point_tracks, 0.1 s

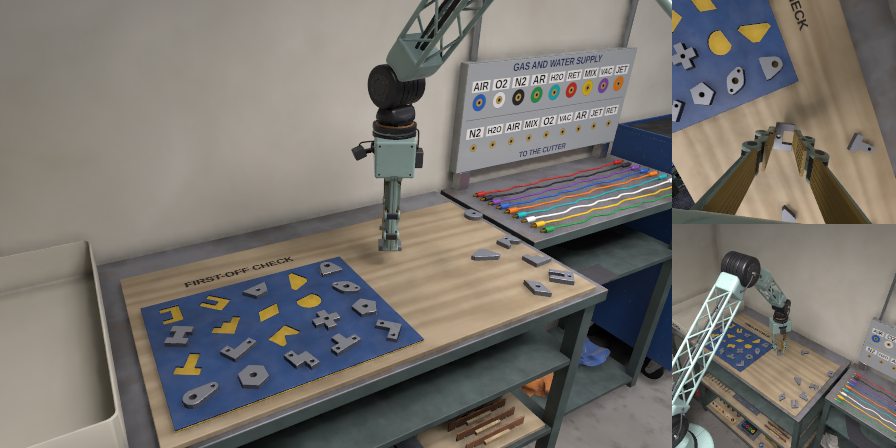R 122 27 1142, 1 89 46, 5 -46 89, 35. Base. Camera 1485, 0 -89 -45
0: (391.0, 186.2, 1.087)
1: (389.6, 241.0, 1.118)
2: (388.4, 229.4, 1.167)
base: (0.000, 0.000, 0.000)

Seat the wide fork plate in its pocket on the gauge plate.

0: (362.1, 191.0, 1.064)
1: (363.6, 245.8, 1.098)
2: (357.5, 235.8, 1.139)
